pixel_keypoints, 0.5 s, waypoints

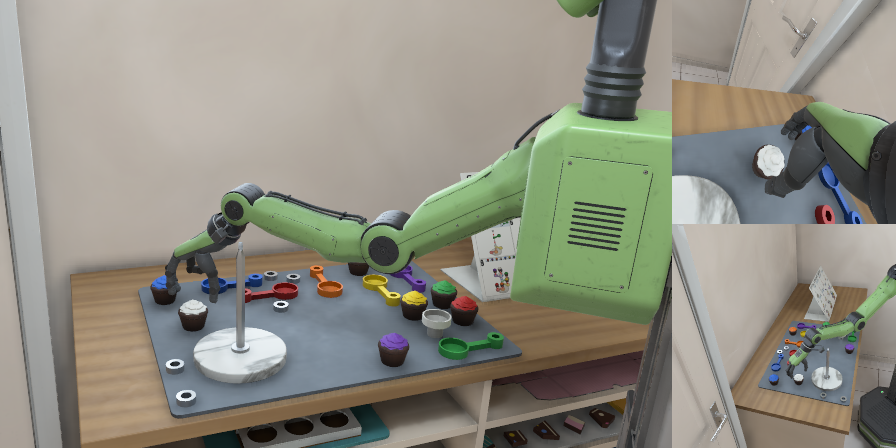R -281 133 1331, -5 94 33, -92 -18 36, 75, tips 15 2 124, 23 91 126, 7 91 126, -10 40 65. Base. Camera 671, 5 -94 -34

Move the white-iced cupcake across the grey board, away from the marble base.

R356538510376629510341616507t500506501i500495500m500491500r500500500 B500500500
